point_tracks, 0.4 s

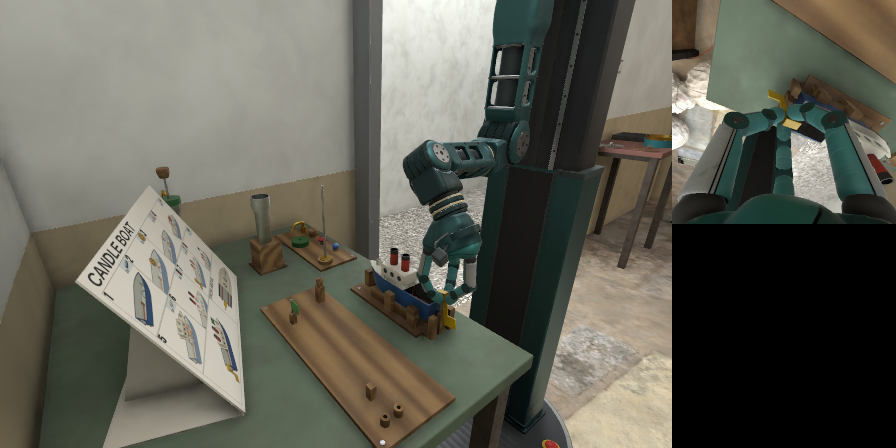R 203 130 642, 3 93 37, -52 -30 80, 6, tips 0 -8 151, 12 7 152, -11 6 152. Base. Camera 460, -3 -93 -38
0: (451.6, 234.3, 0.597)
1: (451.3, 297.6, 0.631)
2: (440.2, 290.9, 0.652)
3: (0.000, -0.008, 0.151)
4: (0.012, 0.007, 0.152)
5: (-0.011, 0.006, 0.152)
base: (0.000, 0.000, 0.000)

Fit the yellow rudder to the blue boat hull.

0: (452.0, 238.0, 0.598)
1: (449.5, 299.8, 0.636)
2: (441.2, 294.6, 0.652)
3: (0.000, -0.004, 0.149)
4: (-0.010, 0.001, 0.139)
5: (0.011, 0.001, 0.139)
